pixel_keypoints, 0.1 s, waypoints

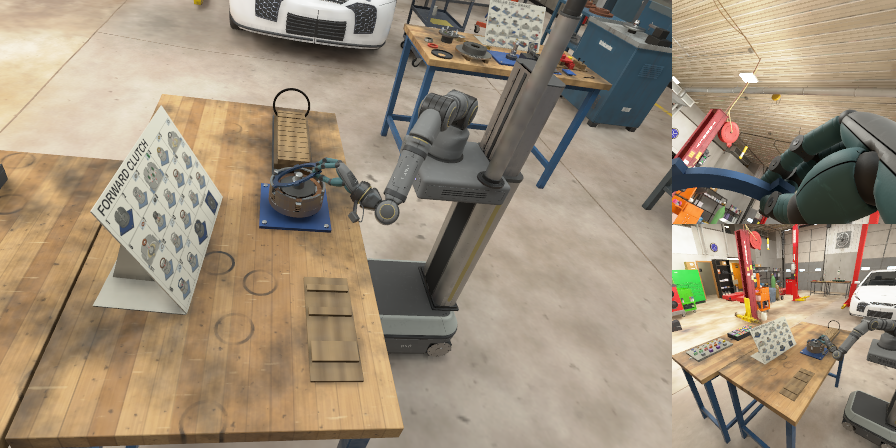R -51 -138 1180, -92 -8 38, -7 -93 -36, 1, tips 11 33 104, 20 45 104, 4 48 105. Base. Camera 1660, 17 -76 -63

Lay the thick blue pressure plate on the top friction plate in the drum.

R523433507482435506481427508t503517493i498491496m500494497 B500500500
